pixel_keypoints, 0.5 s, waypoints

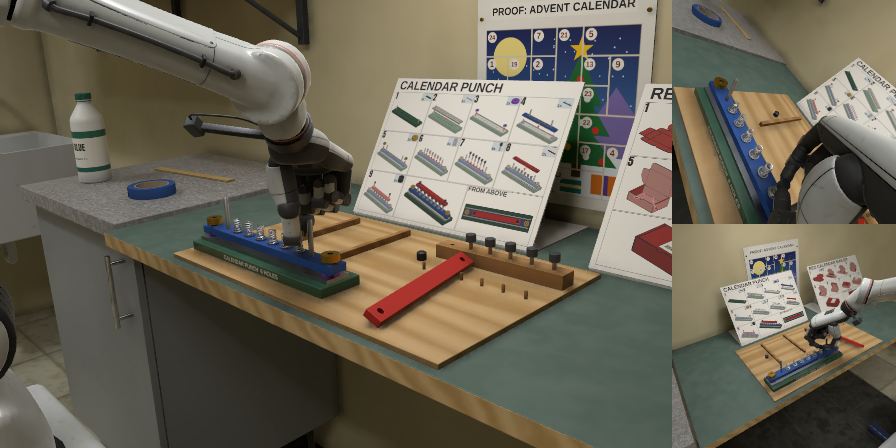R -50 25 1003, 7 94 34, 23 -35 91, 2, tips 24 49 154, 26 81 157, 9 64 89, -15 61 79, -31 60 72. Base. Camera 1229, -5 -96 -28

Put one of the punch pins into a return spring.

R458409500463529498468519503t500496500i499504500m500500500r500500500l501500500 B500500500
